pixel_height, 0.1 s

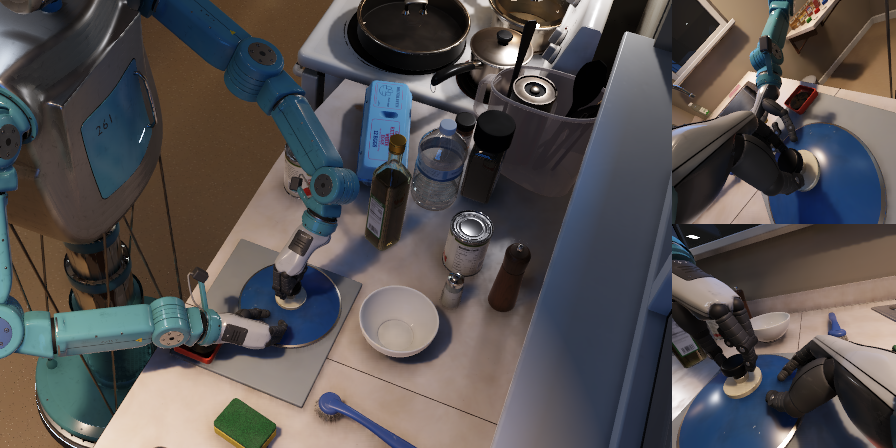R -32 1410 919, 42 62 66, 85 -1 -53, 10, tips 18 29 124, 16 64 124, 6 44 73. L 0 1371 975, 0 100 0, 56 0 83, 23, tips 15 -21 125, 14 -73 126, 7 -44 72. Camera 1448, 5 77 63, 100 -6 0

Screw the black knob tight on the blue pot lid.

R271320032499500501504t497497501i499503501m500500500 L290284077500500500483t498490499i501509499m500500500
